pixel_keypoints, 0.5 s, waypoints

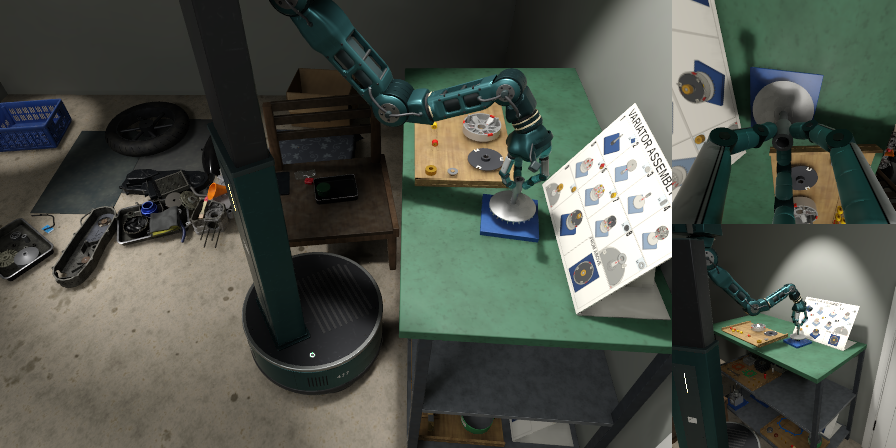R 438 -103 1214, 6 69 72, -79 -41 46, 18, tips 0 -18 151, 14 8 151, -16 9 151. Base. Camera 964, -6 -69 -72

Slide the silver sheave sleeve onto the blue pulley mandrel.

R687394524682454525673449519t500512494i487490492m515488491 B500500500
